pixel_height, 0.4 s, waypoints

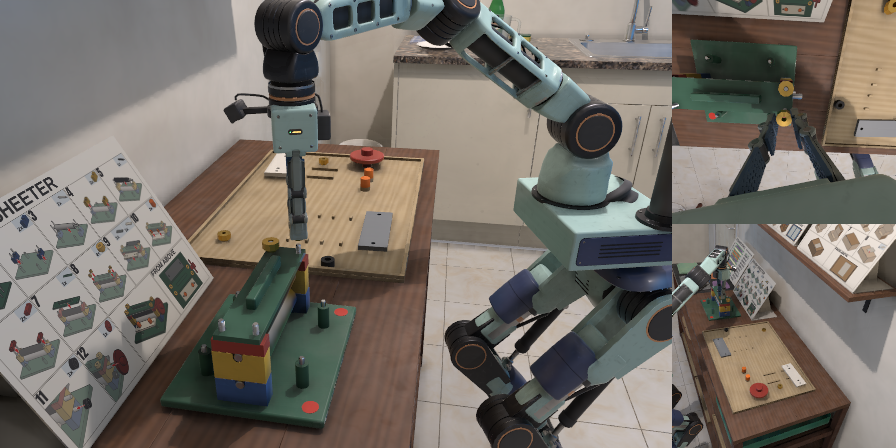R -60 373 784, 0 100 0, -12 0 99, 24. Base. Camera 548, 0 44 90, 100 1 0

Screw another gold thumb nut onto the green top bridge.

R297221174500500500488 B500500500
